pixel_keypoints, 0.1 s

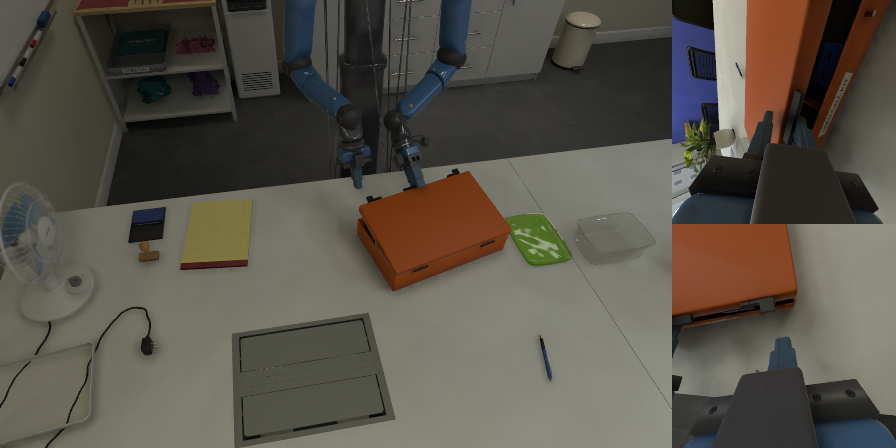R 70 -128 1499, 14 86 48, -91 30 -27, 0. L 266 -126 1517, 33 94 -3, -24 12 96, 32. Base. Camera 1182, 0 -67 -74

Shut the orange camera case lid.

R516387500 L567395511577448507582444513 B500500500
